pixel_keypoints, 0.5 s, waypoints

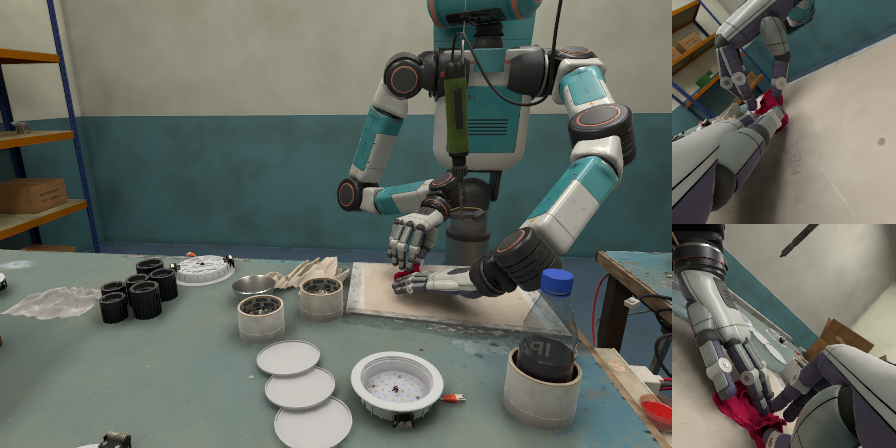R 152 84 855, -30 95 -10, -56 -27 -79, 16, tips 15 32 122, 21 64 123, 4 62 123, -13 61 120, -28 65 108. L 195 173 780, -14 88 45, 65 42 -63, 27, tips 56 -104 74, 27 -141 90, 4 -151 95, -18 -141 92, -40 -120 81. Camera 1148, -1 -96 -30

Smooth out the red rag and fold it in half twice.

R580453483572542493566539482t500499500i500500501m500503500r500503500l500501500 L621559502612649506598635494t500500499i500506507m501507509r500499500l500500500
